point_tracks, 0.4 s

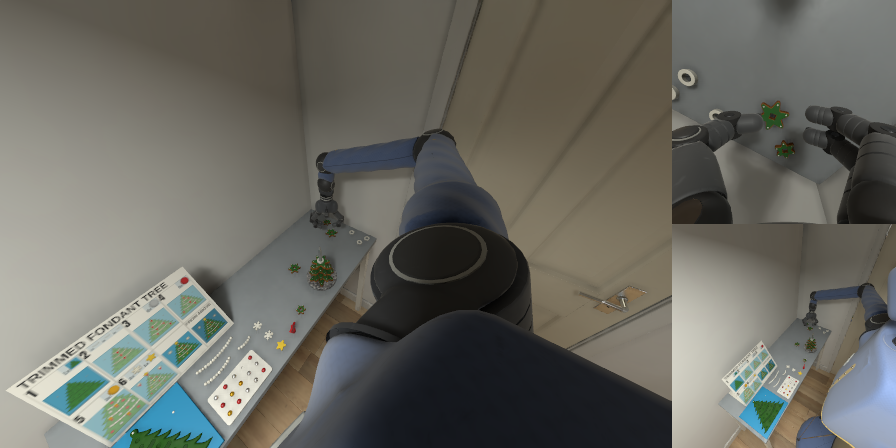R -46 12 1175, -1 73 68, -100 -3 2, 48, tips 0 -36 158, 15 34 160, -15 35 160. Base. Head -55 43. Camera 898, 0 -73 -68
0: (325.7, 207.4, 1.093)
1: (332.6, 225.4, 1.175)
2: (319.7, 225.0, 1.176)
3: (0.000, -0.036, 0.158)
4: (0.015, 0.034, 0.160)
5: (-0.015, 0.035, 0.160)
base: (0.000, 0.000, 0.000)
head: (-0.966, 0.743)

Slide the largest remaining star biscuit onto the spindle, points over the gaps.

0: (329.5, 208.5, 1.133)
1: (336.0, 226.3, 1.212)
2: (323.4, 225.1, 1.217)
base: (0.000, 0.000, -0.001)
